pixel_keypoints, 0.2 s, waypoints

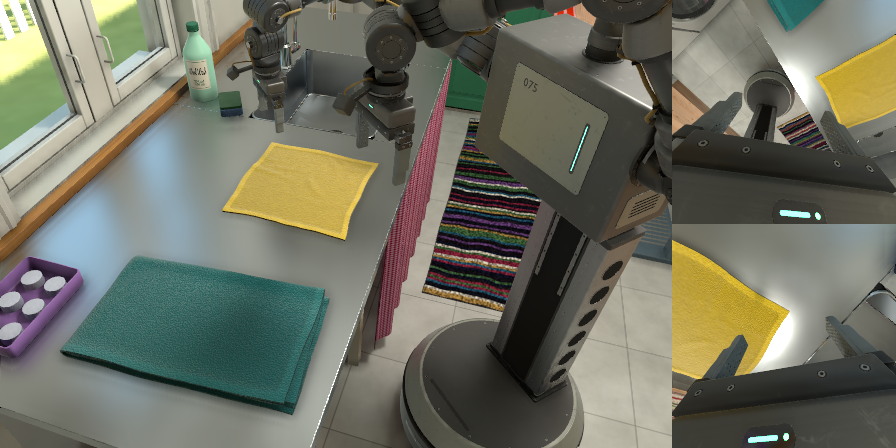R -170 -282 1393, 0 74 68, -44 -61 66, 110. L 74 -111 899, -1 74 67, -46 -60 66, 110. Camera 821, 1 -74 -67

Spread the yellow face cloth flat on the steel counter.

R432286508442360518429336498 L547305500
